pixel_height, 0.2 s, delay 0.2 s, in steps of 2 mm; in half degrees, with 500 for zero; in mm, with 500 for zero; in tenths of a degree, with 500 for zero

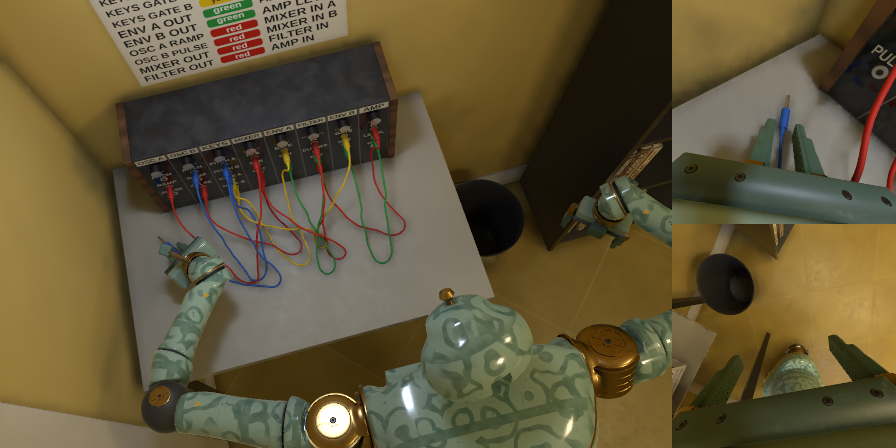R 522 1425 516, 1 100 0, 88 -1 -47, 110. L -458 1386 473, -59 65 48, 63 0 78, 23. Base. Camera 2227, -5 93 36, 100 6 0

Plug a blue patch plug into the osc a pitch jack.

R589231401 L171248408500500500500 B500500500
